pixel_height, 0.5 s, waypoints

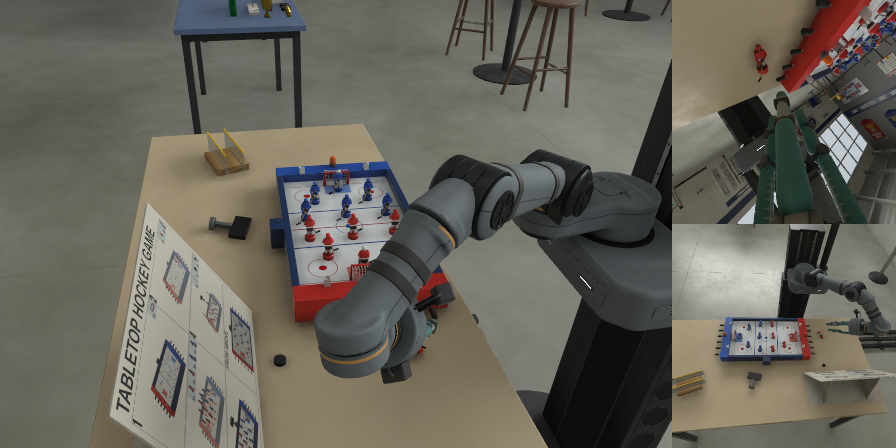R 136 616 657, 38 58 72, -89 0 46, 37. Base. Camera 739, 1 55 83, 100 -1 0

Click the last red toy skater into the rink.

R402333089513557526500 B500500500
